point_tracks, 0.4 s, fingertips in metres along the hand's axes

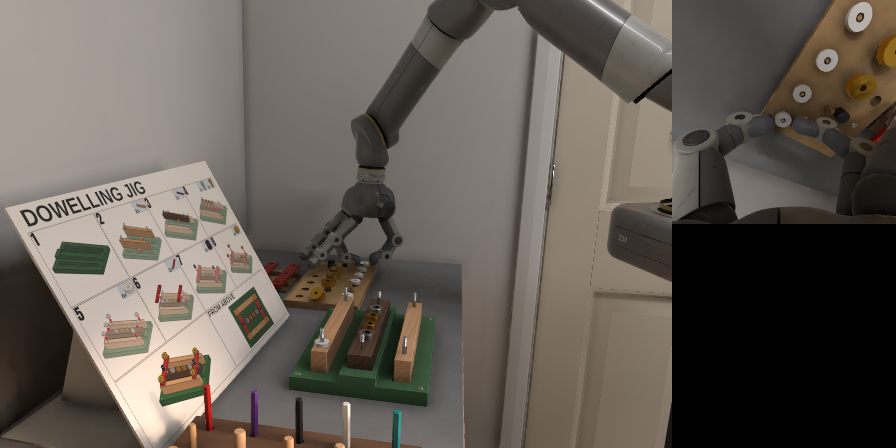R 61 82 1217, -7 98 21, -95 0 -32, 20, tips 0 -23 158, 30 124 157, 0 20 160, -30 124 157. Base. Camera 1243, 2 -97 -23
0: (367.7, 206.5, 1.192)
1: (371.9, 261.2, 1.223)
2: (354.5, 261.7, 1.211)
3 thumb: (0.000, -0.023, 0.158)
4 index: (0.030, 0.124, 0.157)
5 middle: (0.000, 0.020, 0.160)
6 ring: (-0.030, 0.124, 0.157)
base: (0.000, 0.000, 0.000)

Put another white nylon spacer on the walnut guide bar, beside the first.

0: (367.7, 206.7, 1.191)
1: (369.1, 261.6, 1.221)
2: (357.5, 261.9, 1.212)
3 thumb: (0.000, -0.018, 0.158)
4 index: (0.030, 0.124, 0.158)
5 middle: (0.000, 0.012, 0.160)
